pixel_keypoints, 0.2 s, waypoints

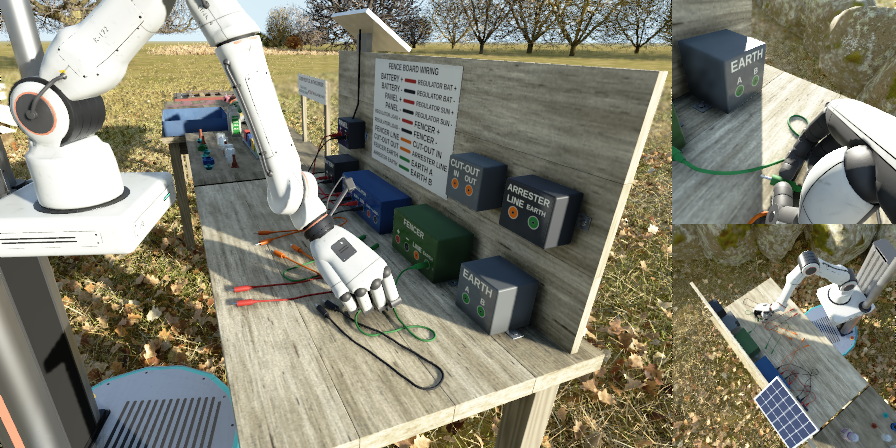R 92 162 832, 34 73 59, 54 35 -76, 0, tips 25 52 154, 26 77 156, 9 62 92, -14 59 82, -31 59 75. Base. Camera 495, 0 -91 -42

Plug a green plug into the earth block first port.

R526549485540605486546612486t502514494i503487493m500501496r500501496l500501497 B500500500
